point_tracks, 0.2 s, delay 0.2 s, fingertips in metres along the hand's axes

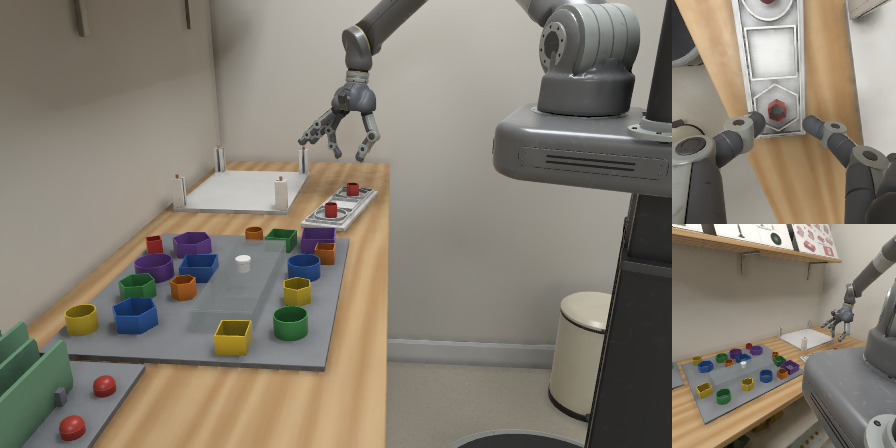R 35 -191 1482, -11 97 24, -90 -19 39, 40, tips 0 -32 176, 30 124 157, 0 31 178, -30 124 157. Camera 472, -1 -94 -35
0: (353.4, 104.1, 1.453)
1: (358.6, 152.1, 1.470)
2: (337.9, 148.8, 1.493)
3 thumb: (0.000, -0.032, 0.176)
4 index: (0.030, 0.124, 0.157)
5 middle: (0.000, 0.031, 0.178)
6 ring: (-0.030, 0.124, 0.157)

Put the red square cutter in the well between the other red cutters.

0: (328.2, 103.6, 1.396)
1: (330.9, 153.8, 1.404)
2: (311.6, 149.8, 1.435)
4 index: (0.030, 0.125, 0.157)
6 ring: (-0.030, 0.125, 0.157)
